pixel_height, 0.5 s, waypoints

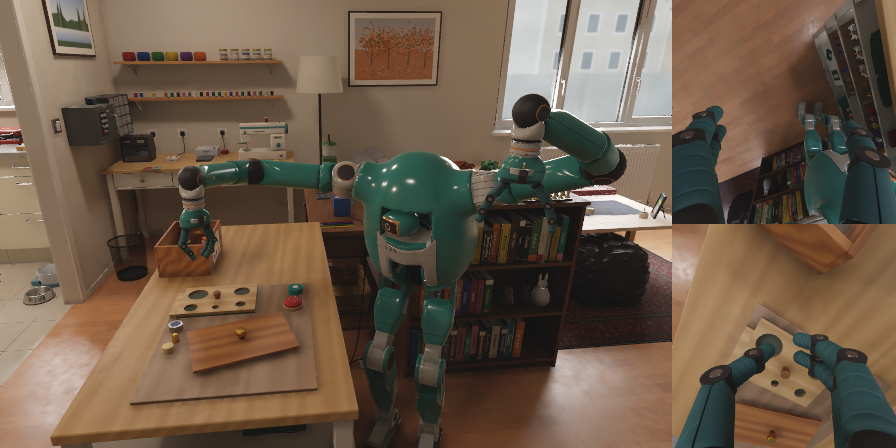R -419 533 1211, -2 100 1, 75 1 67, 20, tips 0 -19 146, 12 18 147, -12 18 147. L 395 327 911, 0 100 0, -91 0 42, 126, tips 0 75 145, 12 -74 147, -12 -74 147. Base. Camera 662, 0 34 94, 100 1 0

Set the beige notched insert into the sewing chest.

R214274097497570496499t500501500i500500500m500499500 L515220335 B500500500
